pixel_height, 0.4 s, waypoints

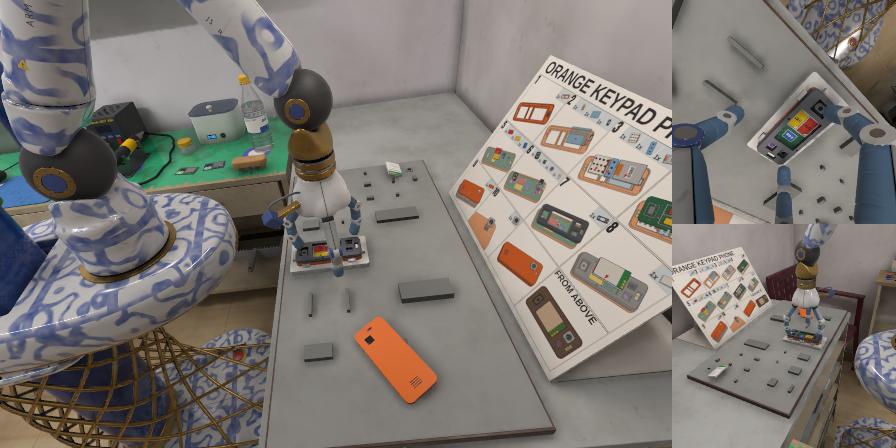R -60 396 431, 0 100 0, -23 0 97, 100, tips 0 -58 146, 50 29 147, -50 29 147. Base. Camera 453, -8 63 77, 99 12 0

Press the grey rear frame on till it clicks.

R331250056500490500501t500500500i500500500m500500500 B500500500
